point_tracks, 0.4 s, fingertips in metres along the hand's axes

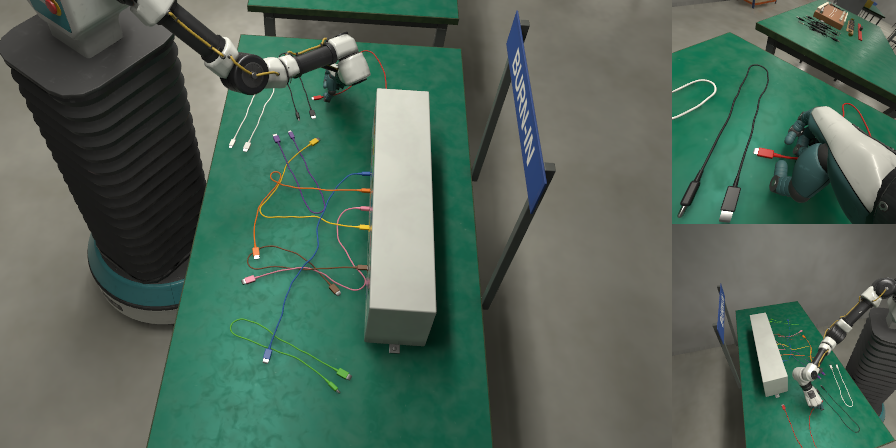R -33 -389 1889, -33 55 76, -3 -82 58, 13, tips 17 27 107, 17 67 108, 6 43 74, -10 40 66, -21 39 60. Base. Camera 1344, 3 -57 -82
0: (337.4, 62.3, 1.797)
1: (324.0, 96.3, 1.880)
2: (323.8, 88.5, 1.899)
3 thumb: (0.017, 0.027, 0.107)
4 index: (0.017, 0.067, 0.108)
5 middle: (0.006, 0.043, 0.074)
6 ring: (-0.010, 0.040, 0.066)
7 little: (-0.021, 0.039, 0.060)
base: (0.000, 0.000, 0.000)

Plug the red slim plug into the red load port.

0: (331.7, 70.3, 1.818)
1: (318.7, 103.4, 1.901)
2: (318.8, 95.7, 1.920)
3 thumb: (0.017, 0.027, 0.106)
4 index: (0.017, 0.068, 0.108)
5 middle: (0.006, 0.043, 0.073)
